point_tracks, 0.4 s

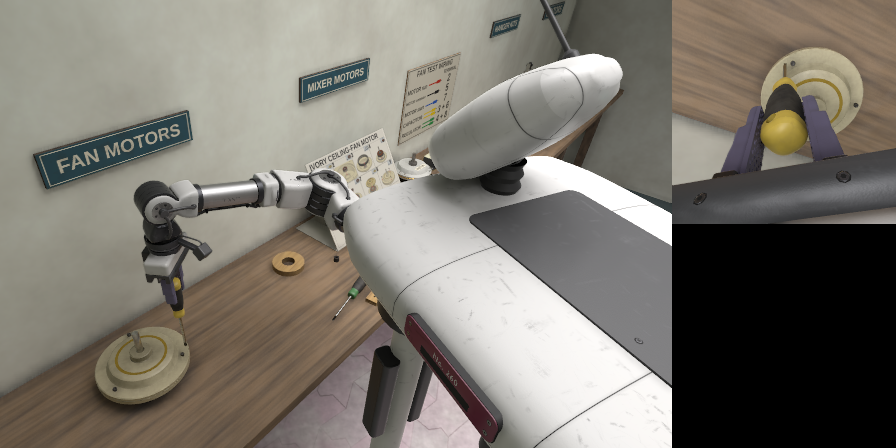R -342 143 952, -5 82 58, -7 57 -82, 33. Base. Camera 919, 5 -82 -57
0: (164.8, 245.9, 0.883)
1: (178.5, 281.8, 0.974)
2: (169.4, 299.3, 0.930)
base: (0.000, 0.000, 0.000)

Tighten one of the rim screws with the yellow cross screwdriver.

0: (165.0, 245.9, 0.882)
1: (175.2, 283.4, 0.969)
2: (172.6, 297.7, 0.934)
